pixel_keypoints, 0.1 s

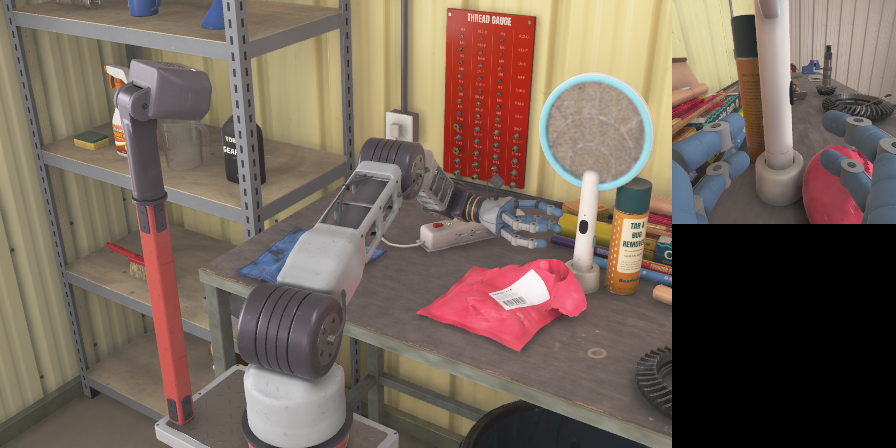R 446 7 1723, 81 25 -53, -59 38 -72, 62, tips 18 -39 146, 18 39 147, -18 39 147, -18 -39 147. Base. Camera 892, -3 -90 -44

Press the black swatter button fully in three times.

R660486498720494500705517496t500500500i500500500m500500500r500500500 B500500500
